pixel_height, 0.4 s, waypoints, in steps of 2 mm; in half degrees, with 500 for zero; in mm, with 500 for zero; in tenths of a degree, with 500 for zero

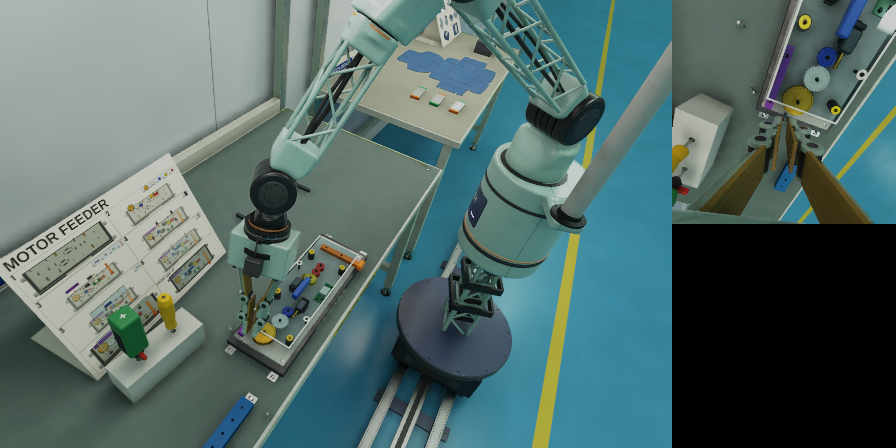R -80 810 519, -9 96 -26, 96 1 -27, 8. Base. Camera 1705, 9 68 73, 99 -13 0

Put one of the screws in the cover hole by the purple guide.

R268291452450479508499 B500500500
